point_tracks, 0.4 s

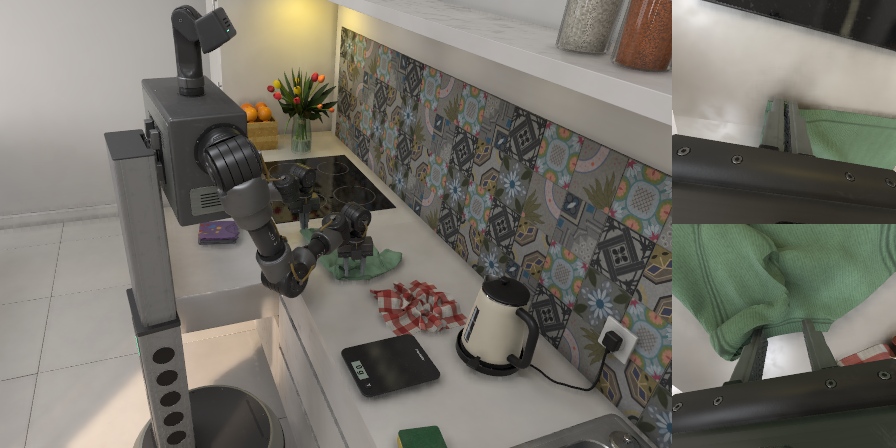R 60 154 1620, 0 85 53, 100 -5 8, 40. L -119 5 1867, -1 85 52, 94 -17 30, 4. Base. Camera 1323, 6 -87 -50
0: (354.1, 239.6, 1.557)
1: (344.1, 270.8, 1.617)
2: (362.4, 269.8, 1.622)
10: (302.4, 196.1, 1.805)
11: (306.2, 223.8, 1.871)
12: (300.2, 224.8, 1.864)
base: (0.000, 0.000, 0.000)

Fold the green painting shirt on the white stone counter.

0: (355.8, 241.7, 1.570)
1: (343.9, 272.9, 1.626)
2: (362.0, 272.6, 1.633)
10: (302.4, 196.1, 1.805)
11: (306.5, 223.7, 1.871)
12: (299.9, 224.9, 1.864)
base: (0.000, 0.000, 0.001)
